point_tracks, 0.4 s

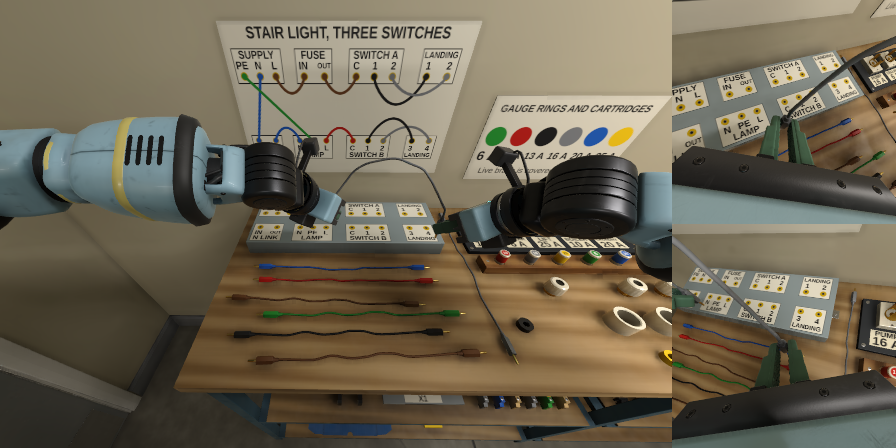R 210 5 447, -30 16 94, 90 -27 33, 12. L -9 -25 494, 38 17 91, 84 36 -41, 12. Base. Head 0 42. Camera 465, 0 -74 -67
0: (504.4, 213.7, 0.334)
1: (436.7, 228.1, 0.442)
2: (449.2, 223.5, 0.452)
10: (302.4, 195.8, 0.385)
11: (337.0, 213.8, 0.487)
12: (324.5, 208.6, 0.501)
base: (0.000, 0.000, 0.000)
head: (0.001, 0.732)

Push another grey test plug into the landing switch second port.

0: (507.2, 200.8, 0.368)
1: (446.9, 215.8, 0.479)
2: (454.3, 213.5, 0.485)
10: (342.6, 183.3, 0.435)
11: (364.4, 201.0, 0.540)
12: (356.9, 198.2, 0.548)
head: (0.000, 0.732)
